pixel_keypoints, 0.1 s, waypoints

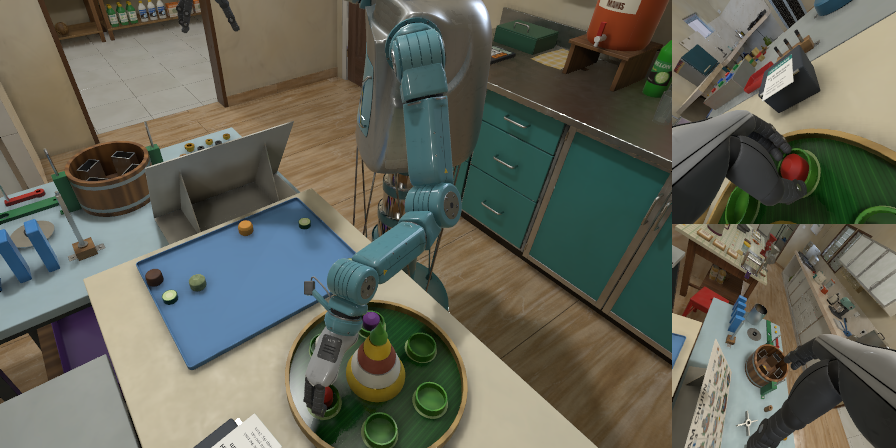R -295 -463 1056, 1 76 65, -100 2 -2, 96, tips 15 -12 123, 21 106 124, 4 106 125. L -23 306 826, 0 77 64, 37 -60 71, 41, tips 15 -19 125, 21 -75 126, 3 -75 125. Base. Camera 813, 0 -76 -65

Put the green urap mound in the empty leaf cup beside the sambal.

R364129500399204500350205500 L485689499494723501479770496t500500500i500500500m500500500 B500500500
